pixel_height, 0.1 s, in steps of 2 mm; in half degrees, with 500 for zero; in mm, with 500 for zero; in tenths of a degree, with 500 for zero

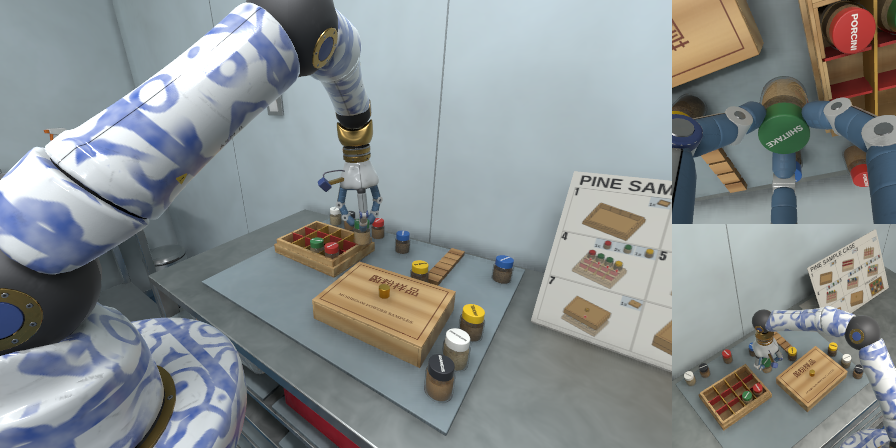R 48 292 690, 5 100 3, -6 -2 100, 30, tips 0 -23 146, 20 11 146, -20 12 147. Base. Camera 1282, -2 39 92, 100 5 0

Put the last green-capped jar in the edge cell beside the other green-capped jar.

R341217495501499500485t500511495i486492493m514491493
